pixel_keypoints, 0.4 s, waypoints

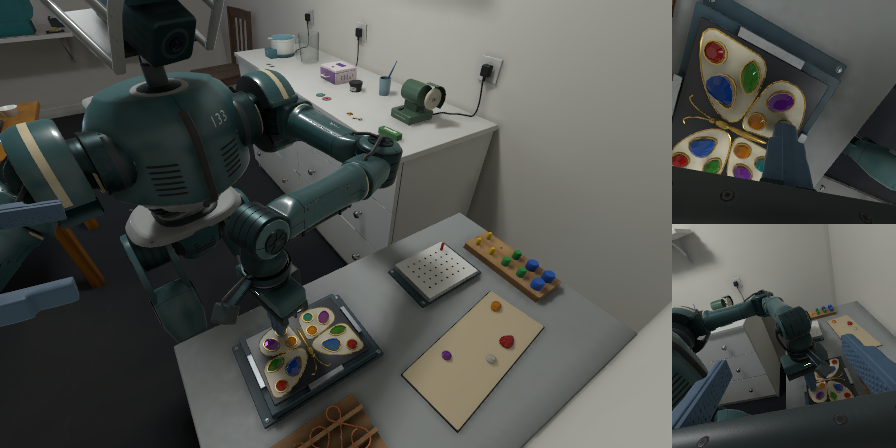R -260 22 306, 80 -22 56, 57 57 -59, 110. L -95 168 560, 1 77 64, -72 -44 54, 0. Base. Camera 1339, 0 -77 -64

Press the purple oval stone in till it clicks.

R085597499 L421594457430659463437671462 B500500500
